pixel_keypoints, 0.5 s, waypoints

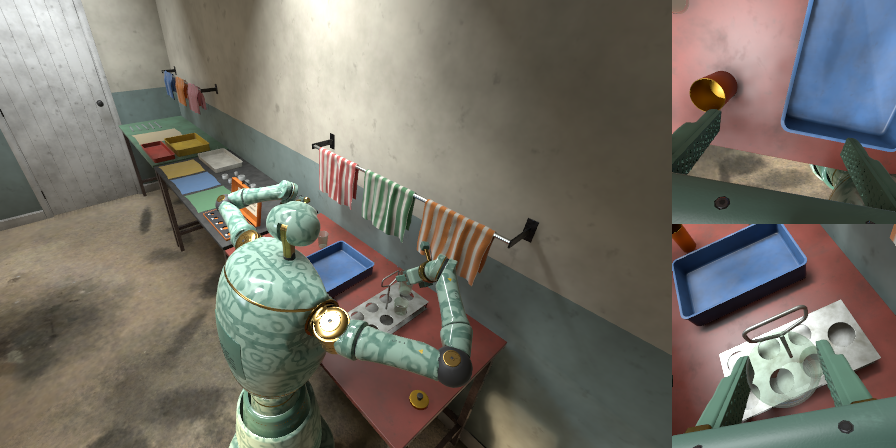R 251 183 1200, -32 24 92, 90 -22 37, 58. L -202 40 1498, -2 84 55, 63 44 -64, 110. Base. Camera 1084, 2 -84 -55

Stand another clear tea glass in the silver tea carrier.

R579606560551618545564606549 L452477500 B500500500
